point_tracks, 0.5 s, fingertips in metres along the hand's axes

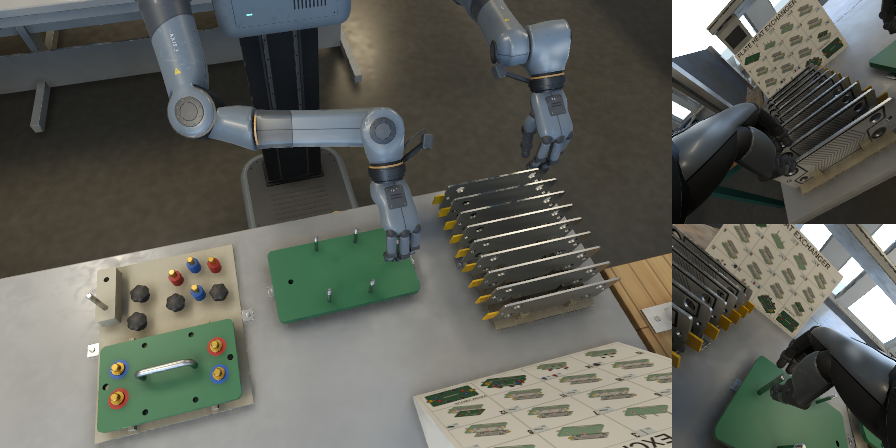R 121 34 805, 0 61 79, 25 76 -59, 27, tips 17 25 124, 25 68 125, 6 69 125, -15 69 121. L 407 -140 874, 1 60 80, -25 -77 59, 16, tips 16 -31 124, 25 -63 125, 6 -63 124, -13 -40 67. Base. Camera 803, 2 -52 -86
0: (406.1, 199.7, 0.710)
1: (393.9, 231.2, 0.819)
2: (402.1, 250.3, 0.791)
3 thumb: (0.017, 0.025, 0.124)
4 index: (0.025, 0.068, 0.125)
5 middle: (0.006, 0.069, 0.125)
6 ring: (-0.015, 0.069, 0.121)
10: (552.6, 109.3, 0.778)
11: (525.1, 150.5, 0.885)
12: (534.0, 162.1, 0.864)
13 thumb: (0.016, -0.031, 0.124)
14 index: (0.025, -0.063, 0.125)
15 middle: (0.006, -0.063, 0.124)
16 ring: (-0.013, -0.040, 0.067)
base: (0.000, 0.000, 0.000)

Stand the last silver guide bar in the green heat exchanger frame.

0: (358.1, 197.2, 0.671)
1: (351.6, 230.3, 0.780)
2: (358.8, 250.5, 0.753)
4 index: (0.025, 0.069, 0.125)
6 ring: (-0.014, 0.068, 0.121)
10: (552.4, 109.1, 0.778)
11: (525.0, 150.4, 0.884)
12: (533.9, 162.0, 0.863)
13 thumb: (0.016, -0.030, 0.124)
14 index: (0.025, -0.063, 0.124)
